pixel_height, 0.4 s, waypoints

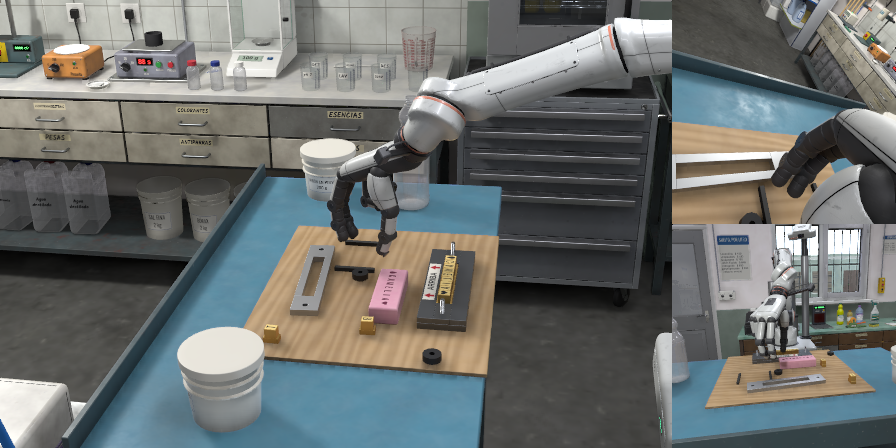R 25 704 1440, -5 100 -2, -69 -2 73, 63, tips 21 24 177, 34 108 178, 9 108 178, -14 57 94, -30 56 85. Base. Camera 795, -2 43 90, 100 4 0

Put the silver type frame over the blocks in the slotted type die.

R330240086504448499499t500500500i500500500m500500500r500500500l500499500 B500500500
